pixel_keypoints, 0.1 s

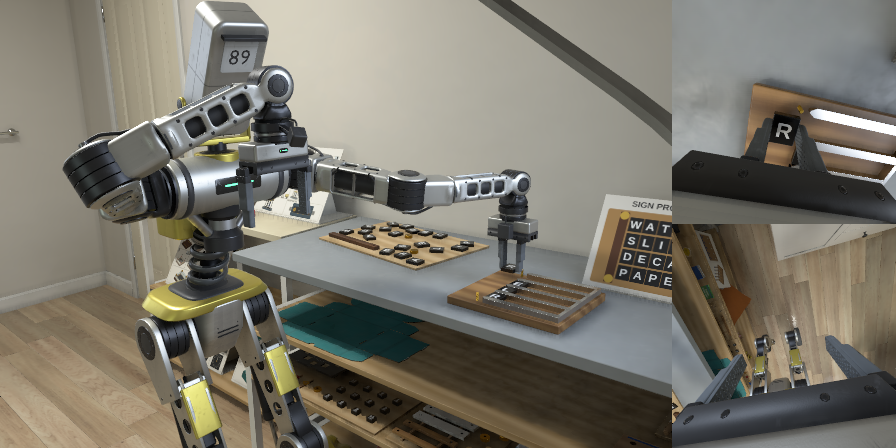R -97 -18 969, 4 97 24, -70 20 -68, 110. L 437 103 1439, 4 97 24, 71 14 -69, 33. Base. Camera 519, -4 -97 -24

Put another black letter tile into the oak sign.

R437376500 L674492501680564504664559499 B500500500
